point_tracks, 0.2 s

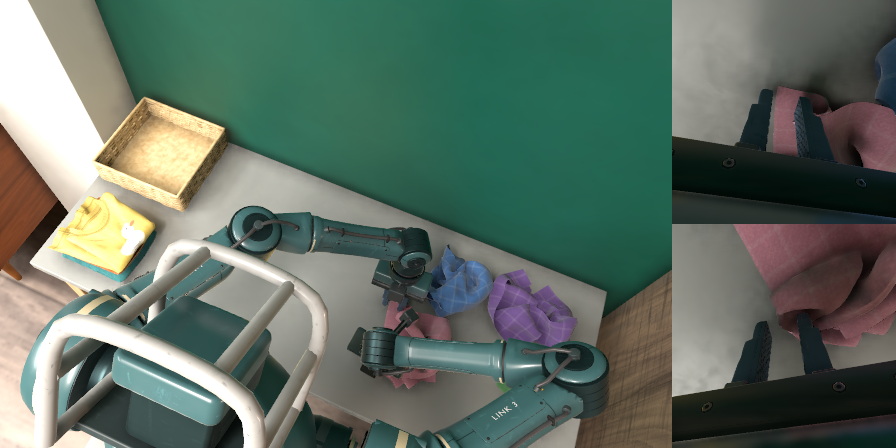R 84 268 1121, 4 28 96, 87 47 -18, 26. L 124 168 1182, -9 59 80, 92 35 -16, 23. Base. Camera 1911, 5 -48 -88
0: (378.0, 351.2, 1.006)
1: (366.1, 348.8, 1.125)
2: (386.1, 360.4, 1.117)
10: (403.5, 272.1, 1.086)
11: (402.2, 304.9, 1.179)
12: (383.5, 297.4, 1.186)
base: (0.000, 0.000, 0.000)

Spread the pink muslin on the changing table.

0: (377.7, 351.7, 1.014)
1: (366.0, 349.1, 1.133)
2: (385.8, 360.6, 1.125)
10: (402.8, 272.1, 1.092)
11: (401.6, 304.8, 1.185)
12: (382.9, 297.3, 1.191)
